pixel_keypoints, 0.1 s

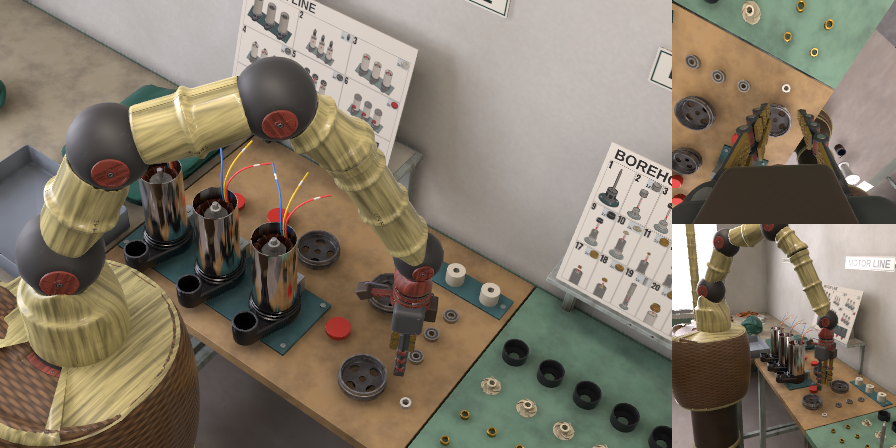R 118 237 1751, -5 67 74, -14 72 -67, 44. Base. Camera 1594, 4 -68 -73

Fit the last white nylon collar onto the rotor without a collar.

R577663514575701513569743513 B500500500
